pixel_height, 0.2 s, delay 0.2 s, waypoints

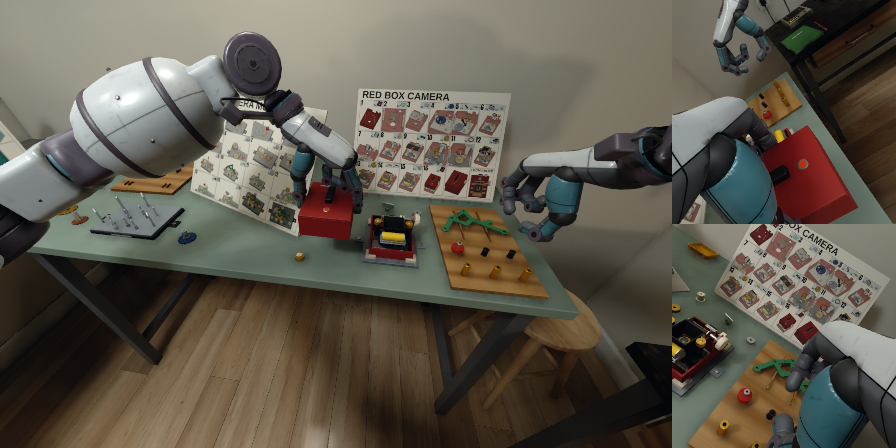R 318 278 346, -10 99 4, 2 -4 100, 16, tips 24 32 133, 26 84 135, 9 54 93. L -14 281 413, 1 100 0, -99 1 15, 59, tips 21 -5 153, 21 -114 155, 9 -55 79. Base. Head 9 39. Camera 421, 0 63 78, 100 0 0

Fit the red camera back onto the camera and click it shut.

R515222144500499500501t500499500i500500500m500500500 L371196138500499499485t502457495i504544496m500501500 B500500501 E496500
